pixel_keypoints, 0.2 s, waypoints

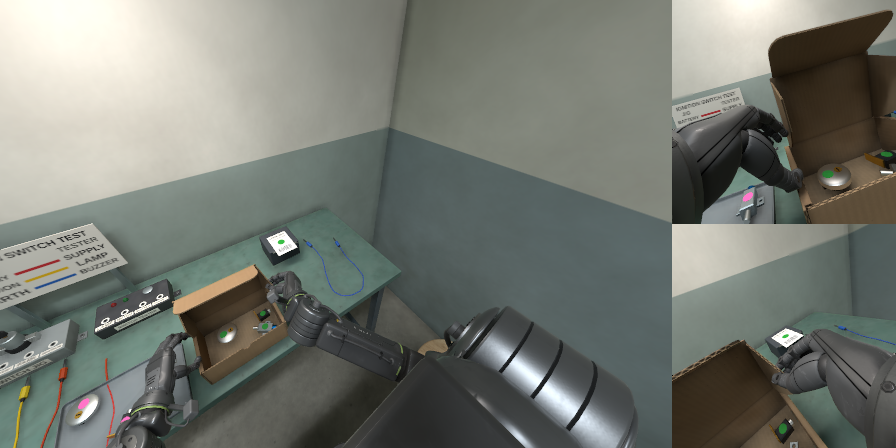R -177 165 608, -83 20 52, 30 -61 73, 0, tips 14 35 104, 18 47 106, 4 46 106, -11 43 103, -23 42 92. L -347 299 540, 9 7 99, 53 84 -11, 48, tips 11 -9 103, 17 -69 105, 4 -69 105, -11 -70 102, -23 -71 92. Base. Camera 1503, 0 -77 -64

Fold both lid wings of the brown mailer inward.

R462595480426601484433588493t501517492i499487495m500494498r501497499l500500500 L311729506364704504350662506t497507498i500500500m500500500r500500500l500501499 B500500500
